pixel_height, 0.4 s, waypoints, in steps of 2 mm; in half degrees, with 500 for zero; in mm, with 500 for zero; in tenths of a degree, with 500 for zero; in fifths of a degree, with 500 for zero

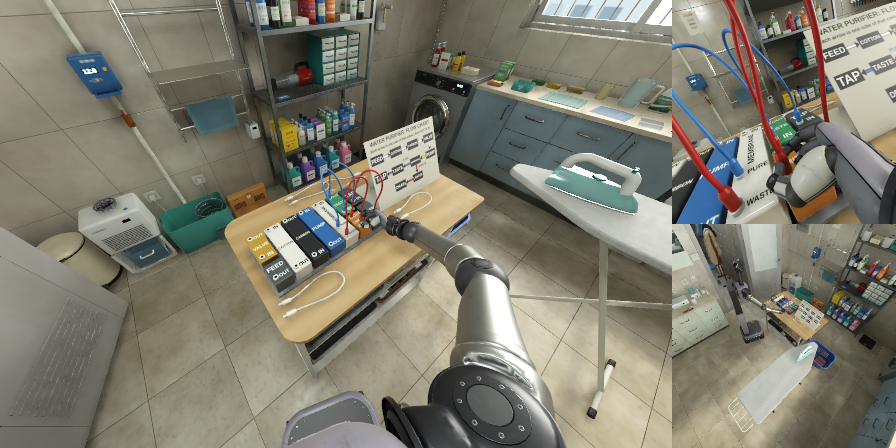R 84 606 562, -93 37 2, 3 1 100, 2, tips 14 28 89, 16 48 91, 6 38 53, -8 36 47. Base. Head -18 48. Camera 1464, 0 74 67, 100 0 0

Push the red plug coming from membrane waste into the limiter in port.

R359220428500500488498t502510496i502488493m500500500r500500500 B500500500 E499500
